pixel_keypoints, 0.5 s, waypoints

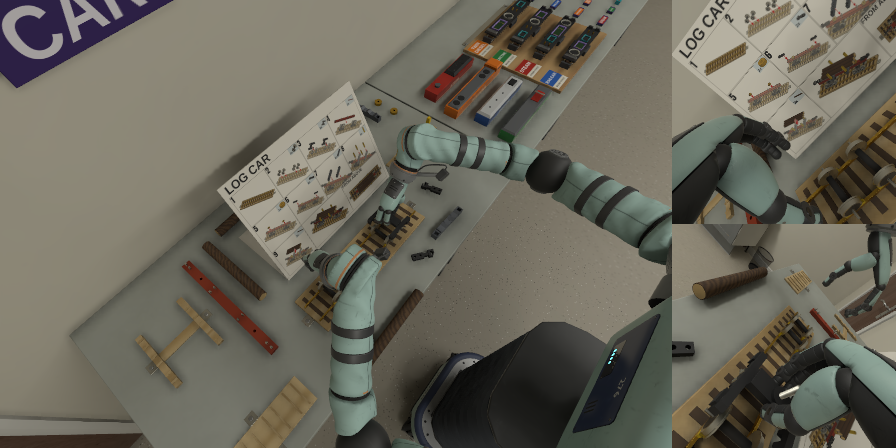R 132 -18 900, 4 50 87, -65 67 -35, 15, tips 13 26 104, 20 53 105, 5 53 105. L -20 110 772, 8 52 85, 75 53 -39, 61, tips 13 -2 105, 20 -76 105, 5 -76 105. Base. Camera 1711, -4 -49 -87

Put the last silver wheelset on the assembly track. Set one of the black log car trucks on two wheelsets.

R556447505554485501549493507t501519493i499491497m500491496 L483536500t500501500m500500500 B500500500
